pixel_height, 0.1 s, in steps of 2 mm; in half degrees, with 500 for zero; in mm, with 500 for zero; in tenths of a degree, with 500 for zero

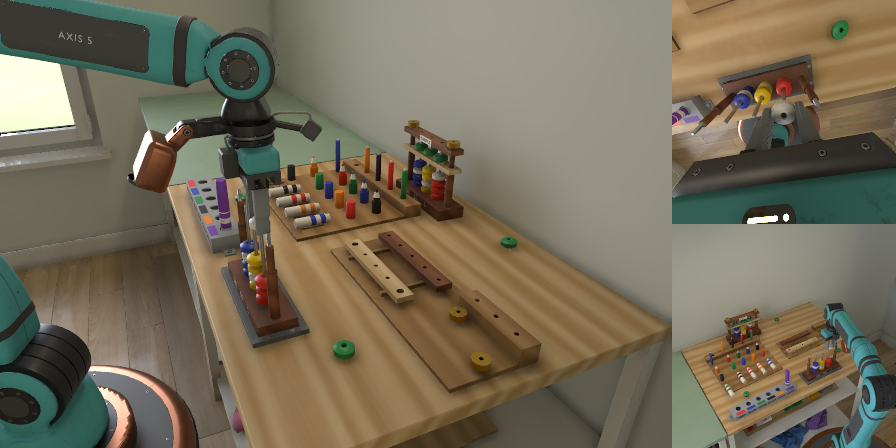R -118 326 662, 0 100 0, 39 0 -92, 31. Base. Camera 1258, -1 45 89, 100 1 0

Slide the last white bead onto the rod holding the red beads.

R259226460500500500490 B500500500
